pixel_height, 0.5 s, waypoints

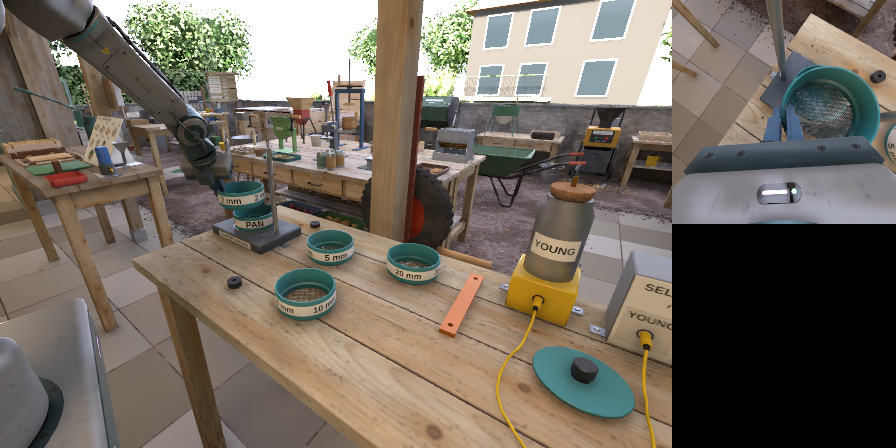R -319 254 815, 0 83 55, 100 0 0, 6. Base. Camera 408, 0 40 92, 100 1 0

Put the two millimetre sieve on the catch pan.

R231194128501490501494 B500500500
